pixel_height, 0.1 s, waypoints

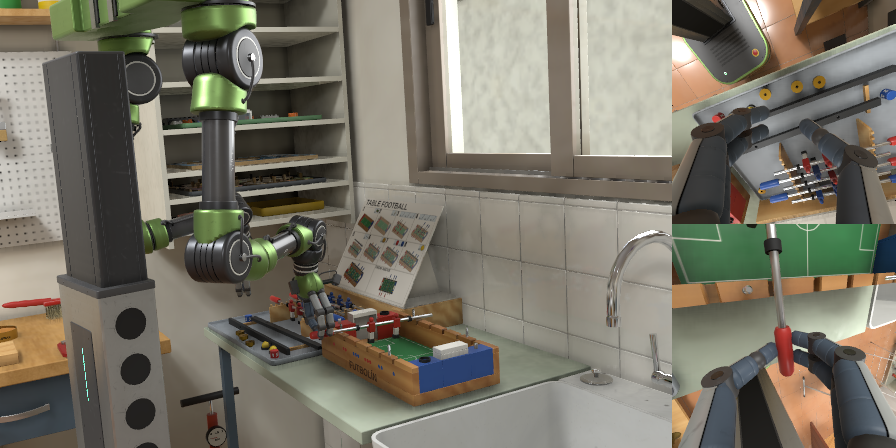R -66 481 1701, 22 91 -36, 42 -42 -81, 12, tips 0 -14 144, 12 15 146, -12 15 146. L -280 432 2009, 0 100 0, -4 0 100, 33, tips 0 26 145, 12 -24 147, -12 -24 146. Base. Camera 589, -1 13 99, 100 7 0

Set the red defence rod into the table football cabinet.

R322334101499500496488t500518492i500482492m500483493 L244288156500500500501t500500500i500500500m500500500 B500501500
